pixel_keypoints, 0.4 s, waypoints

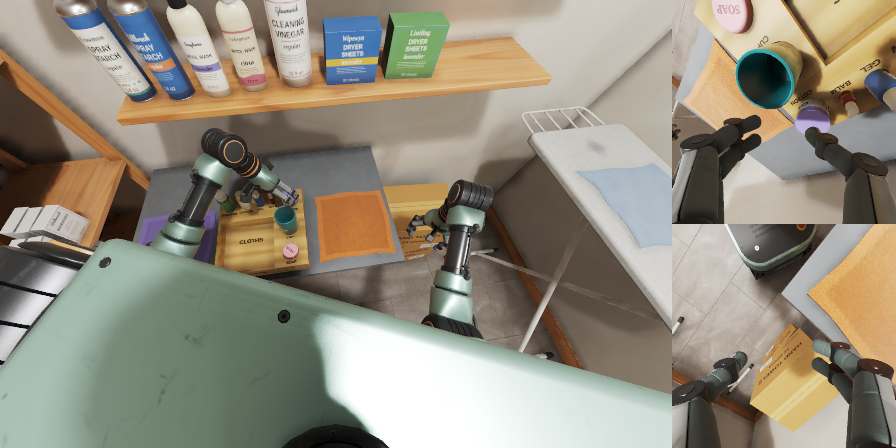R 282 44 721, -9 45 89, -79 -58 21, 71, tips 0 -50 146, 12 39 147, -12 39 147. L -158 -89 688, 35 32 88, -78 -43 46, 48, tips 0 32 145, 12 -33 146, -12 -33 146. Base. Camera 728, 0 -46 -89

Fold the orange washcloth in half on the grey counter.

R599483535585523524569499521t500512500i500495500m500495500 L447422536453452529476450547t500502500i500500500m500500500 B500500500
